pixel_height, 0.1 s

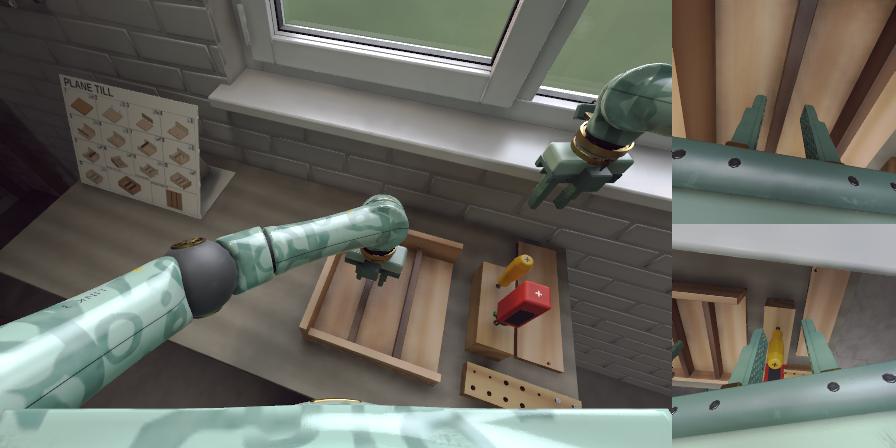R 390 443 361, 0 100 0, 100 0 0, 38. L 76 626 296, -1 100 -1, 94 0 -33, 38. Base. Head 0 55. Camera 703, 0 82 57, 100 0 0

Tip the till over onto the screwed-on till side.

R547200260 L370276077500500500500 B500500500 E500500
